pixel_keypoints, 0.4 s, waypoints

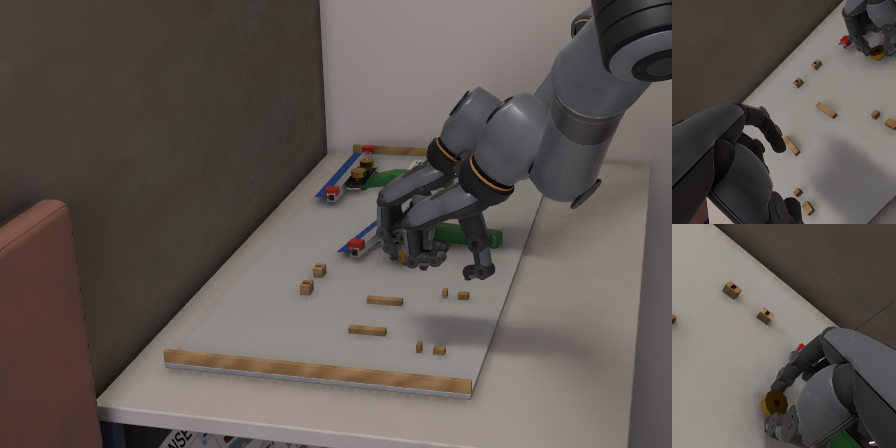R 101 36 1622, 5 94 34, -96 -6 29, 10, tips 16 27 124, 25 62 125, 6 44 68, -13 40 60. L 130 63 1349, 6 93 36, 88 12 -45, 30, tips 18 -15 108, 27 -78 109, 6 -44 75, -13 -40 67. Camera 650, -5 -93 -36

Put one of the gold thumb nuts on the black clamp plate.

R564377495573496496560495494t503511498i499489497m500500497r500500498 L604436500624580501590571499t500500500i500500500m500500500r500500500
